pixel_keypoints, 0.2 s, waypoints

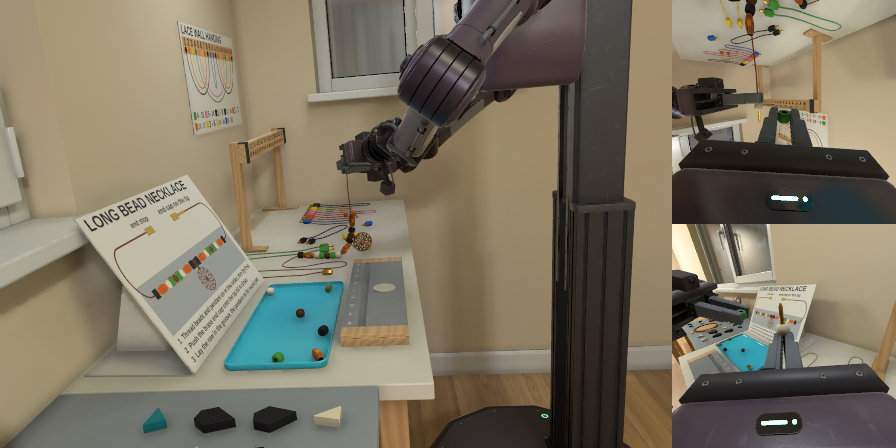R 29 -138 1327, -77 22 -60, -63 -12 76, 4. L 23 -138 1221, -47 14 87, -88 6 -48, 17. Base. Camera 417, -8 -97 -24

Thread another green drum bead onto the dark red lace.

R544407500513418503509417498 L545380544509390537519389535 B500500500
